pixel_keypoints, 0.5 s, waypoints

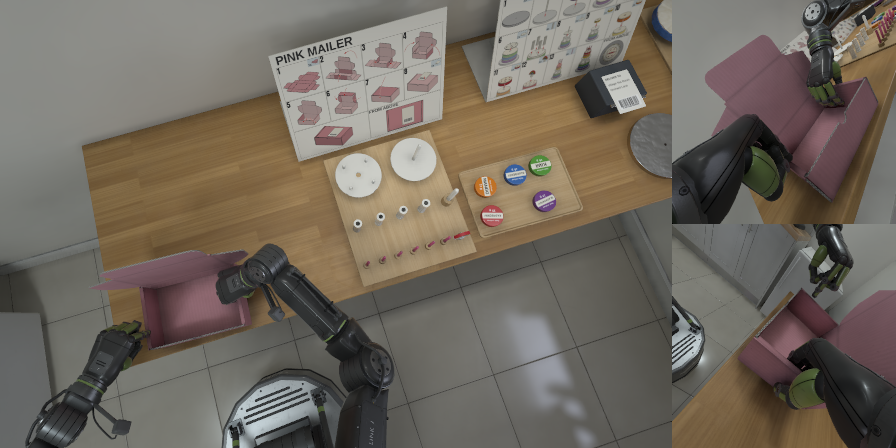R -233 173 1006, -1 22 97, -94 33 -8, 6, tips 16 38 124, 21 60 125, 4 58 125, -12 61 121, -27 59 109. L -435 250 925, 15 -17 97, -32 92 21, 0, tips 21 -44 81, 17 -47 124, 6 -44 74, -10 -40 66, -22 -39 60. Base. Camera 1050, 0 -22 -97

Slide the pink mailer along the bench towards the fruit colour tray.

R394598500410601500403604500t499504499i500498500m500498499r500500500l500500499 L278701528313669524315657525t500499500i500500500m500500500r500500500l500500500 B500501500
